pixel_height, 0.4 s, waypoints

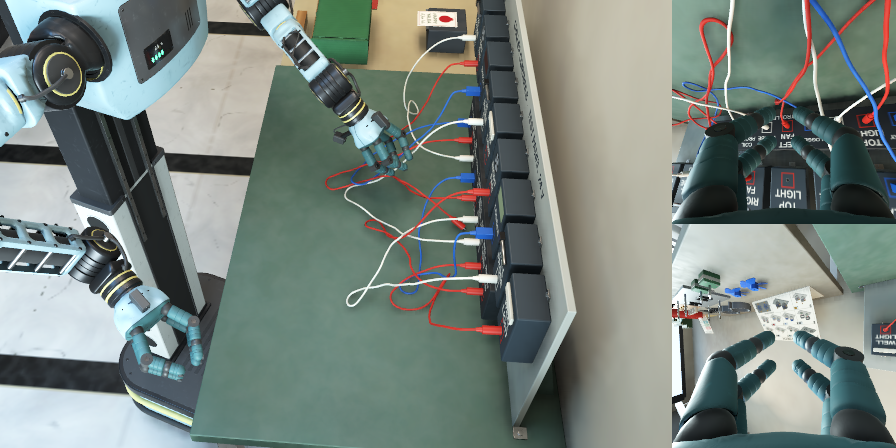R -228 886 479, 68 37 -63, 68 0 73, 18, tips 19 -17 131, 19 17 131, -19 17 131, -19 -17 131. L 128 988 1004, 65 71 -27, 38 0 92, 17, tips 19 17 131, 19 -16 131, -19 -16 131, -19 16 131. Base. Camera 1112, 0 76 65, 100 0 0

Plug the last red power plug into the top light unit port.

R185362226500500500501i500500500m500499500r500500500 L419179087498497494502t500501500i500499500m500499500r500501500
